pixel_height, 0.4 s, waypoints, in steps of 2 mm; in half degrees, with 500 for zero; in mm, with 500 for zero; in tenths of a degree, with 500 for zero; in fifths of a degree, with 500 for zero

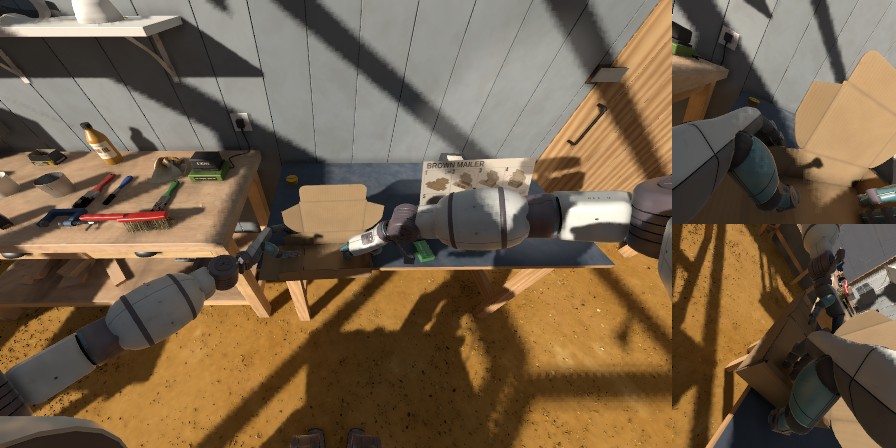R 95 686 462, 8 93 35, -99 10 -5, 70, tips 21 17 153, 30 115 154, 6 100 154. L -158 669 500, 86 46 23, 18 15 -97, 68, tips 21 -14 153, 30 -102 154, 6 -102 154. Base. Head 0 49. Camera 1518, 0 75 66, 100 0 0

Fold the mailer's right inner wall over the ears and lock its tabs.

R362255408500500494484t500499500i503482501m500500500 L282238428492486494475t501485500i500514500m500513500 B500500500 E501500
